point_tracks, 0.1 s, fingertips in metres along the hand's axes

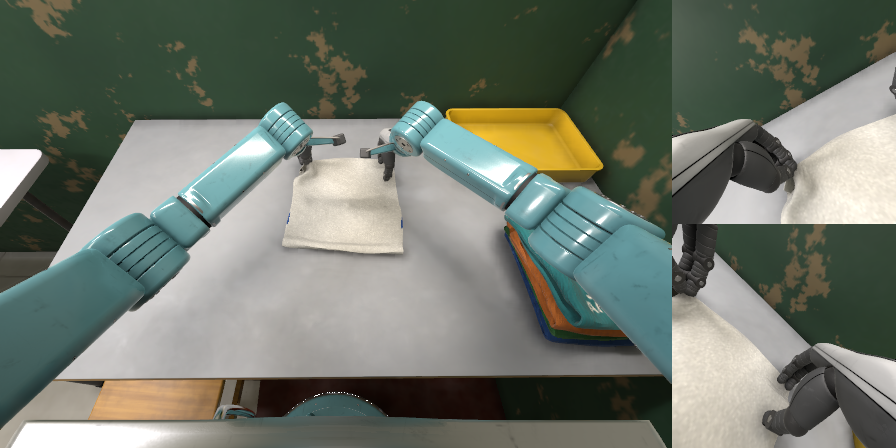R 119 -137 716, 0 56 83, -3 -83 56, 42, tips 15 18 124, 21 75 125, 4 75 125. L -70 -150 700, 13 47 88, 26 83 -48, 0, tips 15 -49 121, 23 -52 124, 5 -52 125. Base. Head 0 56. Camera 533, 0 -56 -83
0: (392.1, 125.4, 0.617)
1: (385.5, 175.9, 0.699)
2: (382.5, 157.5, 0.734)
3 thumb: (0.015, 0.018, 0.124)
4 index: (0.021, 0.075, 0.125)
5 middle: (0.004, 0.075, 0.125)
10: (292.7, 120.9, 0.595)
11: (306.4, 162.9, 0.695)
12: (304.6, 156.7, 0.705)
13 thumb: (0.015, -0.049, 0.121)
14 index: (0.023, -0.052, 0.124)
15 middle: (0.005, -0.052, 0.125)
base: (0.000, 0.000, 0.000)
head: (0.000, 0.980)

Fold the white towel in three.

0: (392.2, 128.2, 0.621)
1: (385.3, 176.1, 0.707)
2: (383.0, 161.9, 0.734)
3 thumb: (0.016, 0.028, 0.122)
4 index: (0.021, 0.070, 0.124)
5 middle: (0.004, 0.072, 0.124)
10: (292.7, 120.8, 0.596)
11: (306.4, 162.8, 0.696)
12: (304.6, 156.7, 0.706)
13 thumb: (0.018, -0.065, 0.112)
14 index: (0.020, -0.038, 0.117)
15 middle: (0.005, -0.045, 0.121)
head: (0.001, 0.978)
